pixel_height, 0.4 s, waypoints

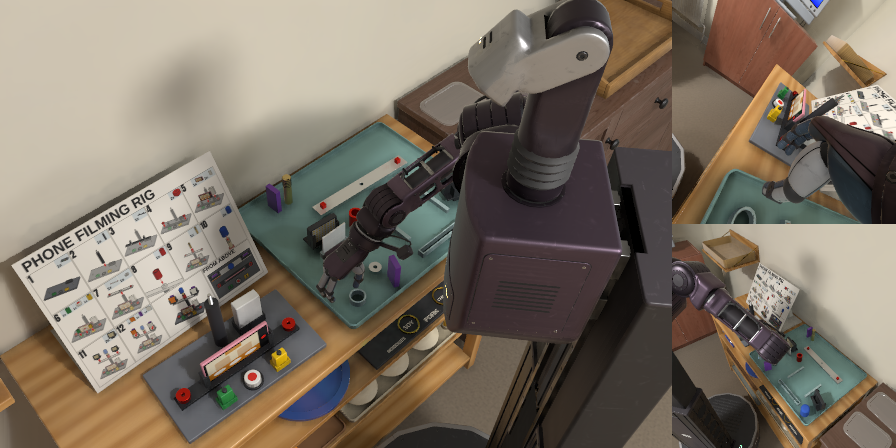R 5 1077 756, -1 100 -1, -87 -2 -49, 44, tips 13 11 105, 20 67 105, 5 67 105, -8 34 55, -18 32 50. Base. Camera 1184, -1 76 65, 100 1 0

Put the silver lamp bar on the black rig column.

R363245107501553499500t500500500i500500500m500501500r500500500l500500500
